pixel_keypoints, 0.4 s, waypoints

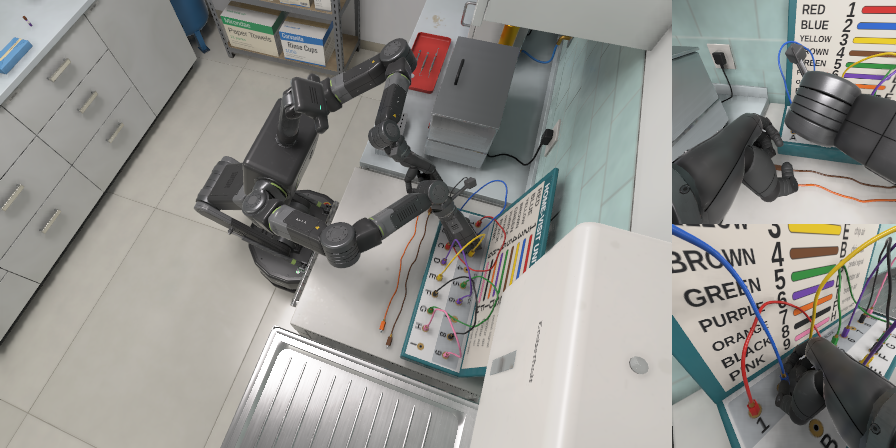R 427 42 1216, 63 25 73, 20 86 -47, 1, tips 15 36 107, 19 58 109, 6 46 62, -10 43 56, -22 42 51. L 268 -93 1225, 13 88 46, -99 12 6, 15, tips 18 -26 106, 17 -68 108, 6 -44 74, -10 -40 66, -22 -39 59. Base. Camera 1222, -7 -43 -90

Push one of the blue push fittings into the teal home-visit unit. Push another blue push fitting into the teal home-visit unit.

R622508510637519507638524510t506526481i506474479m500499500r500500499l500500500 L585398500580455500592452500t500500500i500500500m500500500r500500500l500501499 B500500500
